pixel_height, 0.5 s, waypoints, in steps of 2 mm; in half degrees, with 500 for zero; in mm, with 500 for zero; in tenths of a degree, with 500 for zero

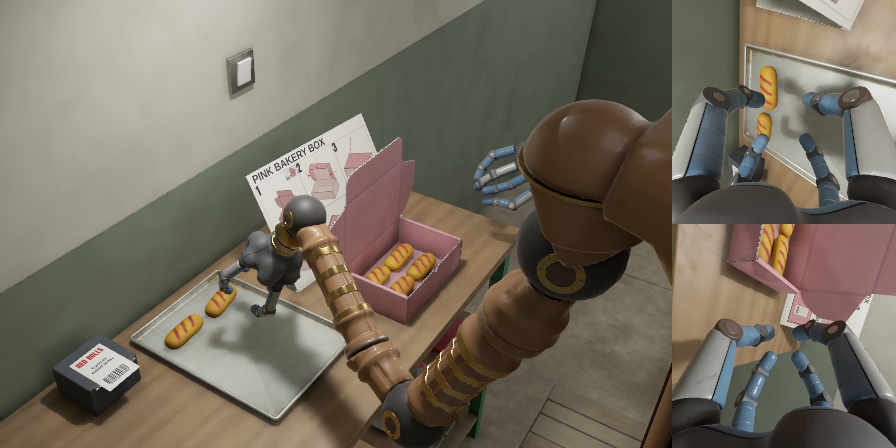R 372 935 1504, -82 56 14, -27 -58 77, 42, tips 0 -31 179, 30 0 179, 0 30 179, -30 0 179. L -180 990 1187, -44 85 29, 86 29 43, 79, tips 0 49 179, 50 0 179, 0 -50 179, -49 0 179. Base. Camera 1936, 0 57 82, 100 0 0

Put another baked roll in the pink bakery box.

R484187501500500500501t500500499i500500500m500500500r500500500 L225281462494497487501t500499500i500500500m500499500r501500500 B500500500
